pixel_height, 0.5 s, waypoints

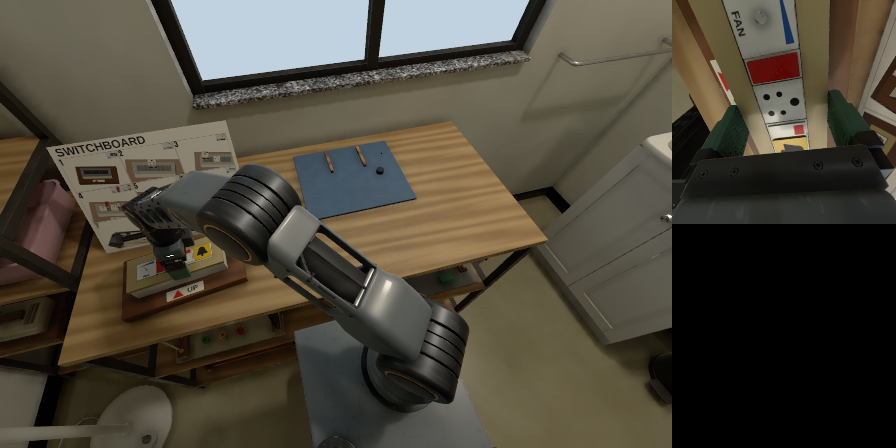R -394 628 332, -13 99 -5, -37 0 93, 89. Base. Camera 712, 0 82 57, 100 0 0

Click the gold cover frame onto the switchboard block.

R180256085500500499505 B500500500
